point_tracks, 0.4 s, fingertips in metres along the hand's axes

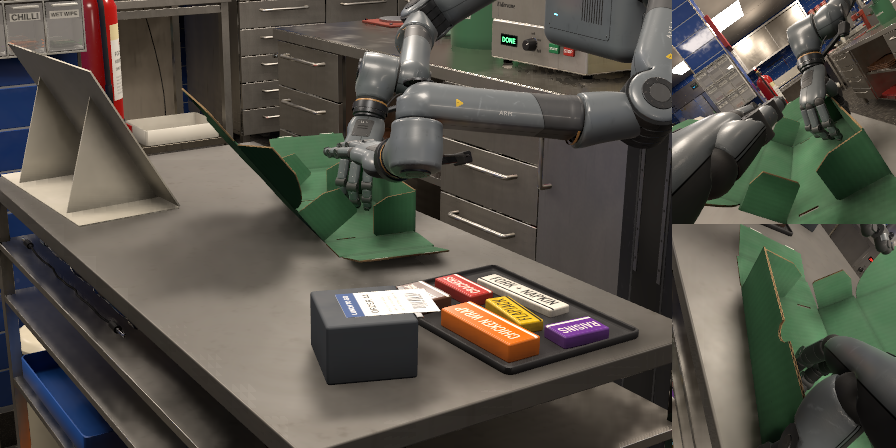R 61 -56 1976, 4 92 40, -35 38 -85, 60, tips 18 10 124, 27 89 124, 6 84 125, -16 81 121. L 59 -43 1718, -13 70 70, 40 68 -61, 28, tips 59 -103 74, 33 -143 97, 6 -153 102, -22 -145 97. Base. Camera 1404, -1 -95 -30
0: (366.9, 129.2, 1.928)
1: (375.6, 184.3, 2.010)
2: (361.0, 200.2, 1.941)
3 thumb: (0.018, 0.010, 0.124)
4 index: (0.027, 0.089, 0.124)
5 middle: (0.006, 0.084, 0.125)
6 ring: (-0.016, 0.081, 0.121)
10: (384.8, 138.3, 1.634)
11: (378.7, 206.1, 1.703)
12: (365.8, 185.7, 1.732)
13 thumb: (0.059, -0.103, 0.074)
14 index: (0.033, -0.143, 0.097)
15 middle: (0.006, -0.153, 0.102)
16 ring: (-0.022, -0.145, 0.097)
base: (0.000, 0.000, 0.000)

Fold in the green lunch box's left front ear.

0: (366.1, 133.6, 1.930)
1: (375.3, 187.3, 2.014)
2: (361.3, 204.1, 1.948)
3 thumb: (0.017, 0.010, 0.124)
4 index: (0.027, 0.086, 0.125)
5 middle: (0.006, 0.083, 0.125)
6 ring: (-0.016, 0.080, 0.121)
10: (358.0, 167.4, 1.672)
11: (358.3, 231.0, 1.745)
12: (343.7, 211.2, 1.773)
13 thumb: (0.058, -0.103, 0.074)
14 index: (0.034, -0.143, 0.096)
16 ring: (-0.022, -0.145, 0.096)
